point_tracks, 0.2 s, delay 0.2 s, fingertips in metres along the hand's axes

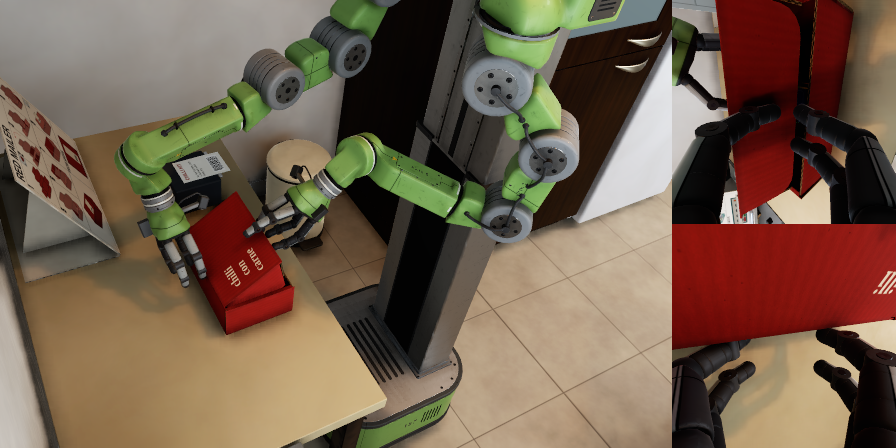R -301 93 1290, 23 87 44, 50 29 -82, 60, tips 18 -38 147, 18 38 147, -18 38 146, -18 -38 147. L -137 25 1309, -74 64 23, 52 31 79, 11, tips 18 16 146, 18 -11 144, -18 -73 147, -18 15 146. Base. Camera 1062, 11 -71 -70
0: (165.1, 217.5, 1.237)
1: (180.0, 262.5, 1.323)
2: (192.1, 276.2, 1.257)
3 thumb: (0.018, -0.038, 0.147)
4 index: (0.018, 0.038, 0.147)
5 middle: (-0.018, 0.038, 0.146)
6 ring: (-0.018, -0.038, 0.147)
10: (310.7, 197.4, 1.281)
11: (272.7, 237.4, 1.321)
12: (263.6, 232.9, 1.297)
13 thumb: (0.018, 0.016, 0.146)
14 index: (0.018, -0.011, 0.144)
15 middle: (-0.018, -0.073, 0.147)
16 ring: (-0.018, 0.015, 0.146)
base: (0.000, 0.000, 0.000)

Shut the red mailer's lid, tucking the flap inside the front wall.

0: (165.7, 217.7, 1.237)
1: (180.6, 262.6, 1.324)
2: (192.8, 276.3, 1.258)
3 thumb: (0.019, -0.037, 0.146)
4 index: (0.018, 0.039, 0.146)
10: (301.8, 194.3, 1.261)
11: (273.3, 237.0, 1.321)
12: (259.7, 234.2, 1.292)
14 index: (0.018, -0.019, 0.148)
15 middle: (-0.018, -0.072, 0.147)
16 ring: (-0.018, 0.014, 0.146)
